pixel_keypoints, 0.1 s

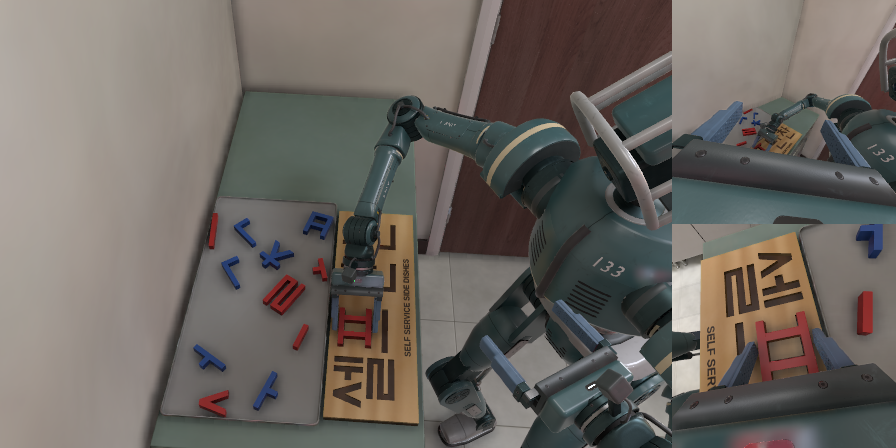R 42 221 1276, -5 98 17, -100 -6 3, 77. L 246 135 754, -46 -63 62, 89 -34 31, 110. Base. Camera 1946, 2 -65 -76

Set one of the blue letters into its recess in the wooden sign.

R521568498540650498496646498 L756769500
